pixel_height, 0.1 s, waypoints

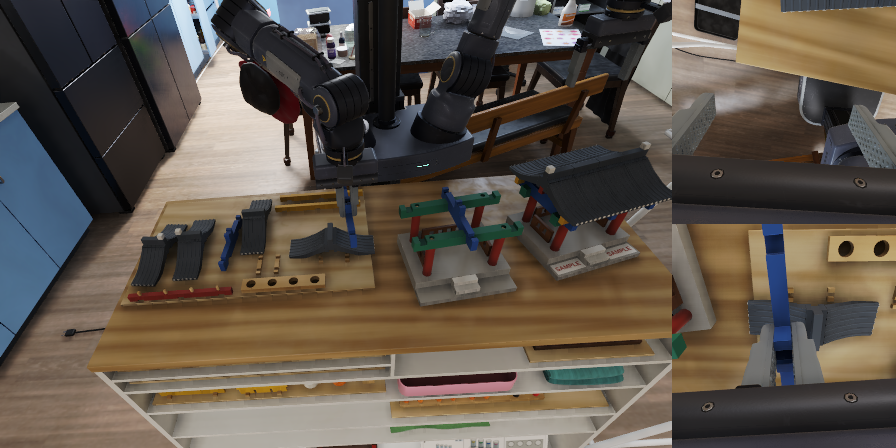R -14 484 563, -1 100 0, -99 -1 -10, 12. L 537 363 809, 0 100 0, -99 0 -14, 110. Base. Camera 650, -5 68 73, 100 8 0

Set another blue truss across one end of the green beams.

R397203181500501500488 L597076287 B500500500
